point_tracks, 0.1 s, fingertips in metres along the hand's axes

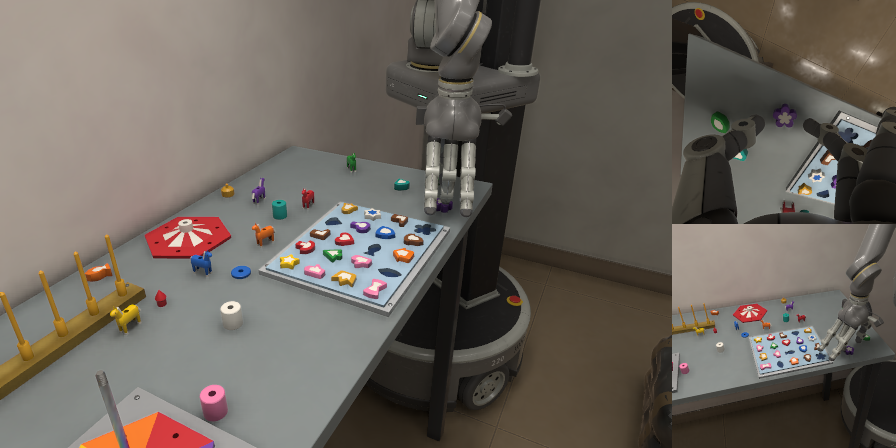R 213 -76 999, 2 87 49, -16 49 -86, 52, tips 0 -39 176, 30 124 157, 0 37 178, -30 123 159. Base. Camera 1278, -2 -87 -49
0: (450.7, 123.9, 0.940)
1: (444.6, 176.1, 1.030)
2: (445.4, 191.9, 0.968)
3 thumb: (0.000, -0.039, 0.176)
4 index: (0.030, 0.124, 0.157)
5 middle: (0.000, 0.037, 0.178)
6 ring: (-0.030, 0.123, 0.159)
base: (0.000, 0.000, 0.000)

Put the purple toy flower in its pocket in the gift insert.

0: (450.7, 123.9, 0.940)
1: (444.6, 176.1, 1.030)
2: (445.4, 192.0, 0.968)
3 thumb: (0.000, -0.039, 0.175)
6 ring: (-0.030, 0.126, 0.156)
